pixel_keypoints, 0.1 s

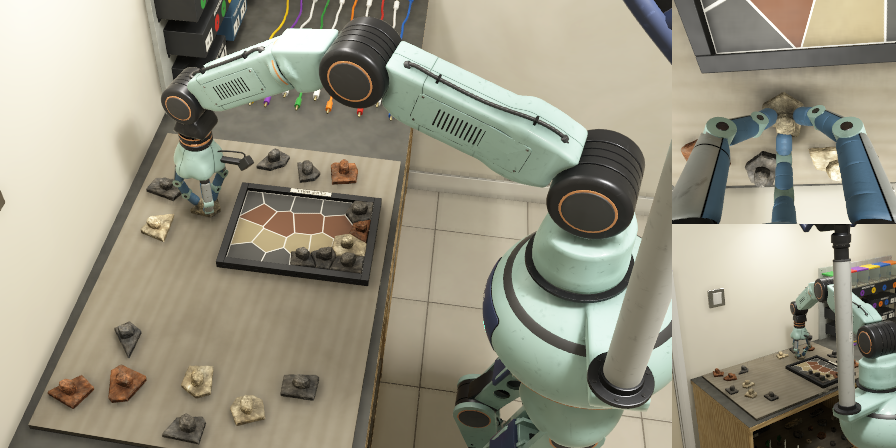R -250 -47 1549, -1 68 74, -67 54 -51, 21, tips 0 -17 147, 17 10 147, -17 10 147. Base. Camera 1145, 1 -68 -73

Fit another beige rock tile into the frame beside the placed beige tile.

R362393500374458497364468503t500512493i484491490m516491490 B500500500
